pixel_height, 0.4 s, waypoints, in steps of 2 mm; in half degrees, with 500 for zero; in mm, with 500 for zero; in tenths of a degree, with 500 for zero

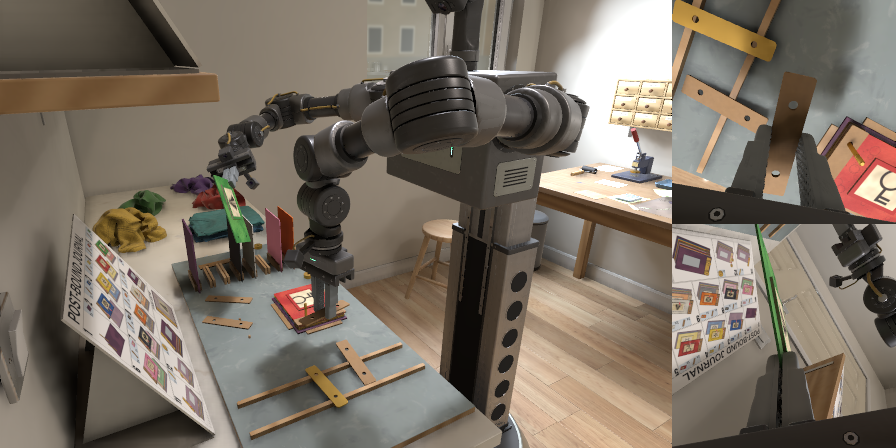R -249 272 962, 13 20 -97, 95 -31 7, 1. L -27 443 699, -1 100 -3, -68 2 74, 23. Base. Camera 1371, 0 36 93, 100 1 0

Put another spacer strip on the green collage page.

R257190545483532459499 L339293466503528499477 B500500499
